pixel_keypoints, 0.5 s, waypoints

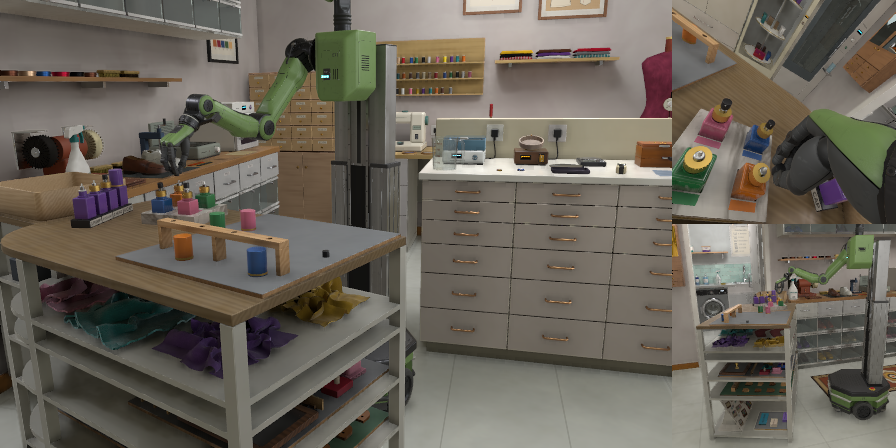R -485 -165 1739, -3 98 20, -61 14 -78, 6, tips 14 36 124, 25 57 126, 6 57 125, -10 37 62. Base. Camera 1260, -2 -97 -24

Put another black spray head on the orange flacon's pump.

R339359500341418498338419502t503520492i497487495m499492496r500500500 B500500500
